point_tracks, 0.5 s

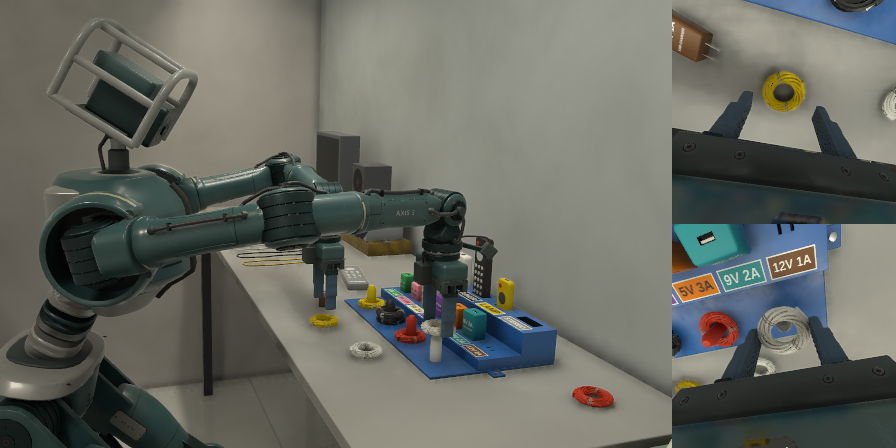R 180 176 1173, -2 98 19, 32 19 -93, 58. L -24 152 1365, -2 98 19, 31 19 -93, 72. Base. Camera 463, 2 -98 -19
0: (440.2, 256.9, 1.150)
1: (427.2, 315.9, 1.209)
2: (447.4, 330.3, 1.137)
10: (324.3, 239.7, 1.341)
11: (330.3, 303.5, 1.322)
12: (317.0, 290.3, 1.407)
base: (0.000, 0.000, 0.000)

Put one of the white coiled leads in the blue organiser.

0: (438.5, 274.2, 1.155)
1: (426.0, 332.3, 1.213)
2: (445.2, 347.1, 1.144)
10: (324.3, 239.7, 1.341)
11: (330.4, 303.4, 1.322)
12: (317.1, 290.3, 1.407)
